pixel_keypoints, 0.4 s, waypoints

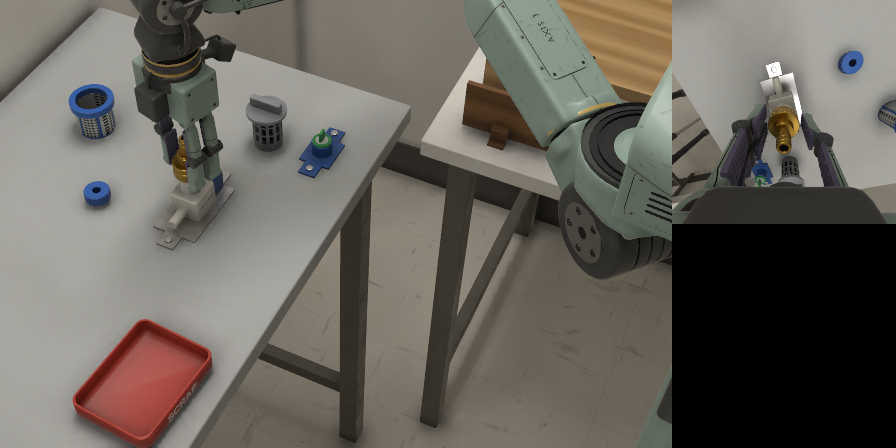R -179 -77 1251, 0 67 75, -75 -49 44, 44. Camera 1820, 0 -67 -75

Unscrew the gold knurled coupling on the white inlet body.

R340289500358410507344397493
